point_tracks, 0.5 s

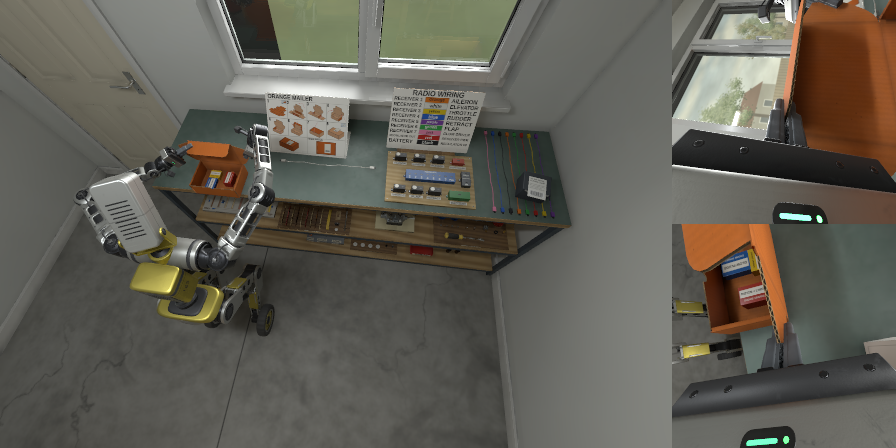R -433 -330 1390, -52 29 80, 16 -89 42, 2. L -683 -363 1349, 85 -53 1, 9 16 98, 2. Base. Camera 1233, -5 -44 -90
0: (252.7, 141.9, 1.294)
1: (244.8, 156.5, 1.386)
2: (246.1, 152.9, 1.395)
10: (167.8, 159.2, 1.348)
11: (191.0, 146.7, 1.360)
12: (188.2, 144.7, 1.338)
base: (0.000, 0.000, 0.000)

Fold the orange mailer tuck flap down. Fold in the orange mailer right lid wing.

0: (251.9, 142.0, 1.295)
1: (243.9, 156.6, 1.386)
2: (245.1, 153.2, 1.395)
10: (170.4, 160.2, 1.360)
11: (192.4, 146.9, 1.364)
12: (189.8, 145.5, 1.344)
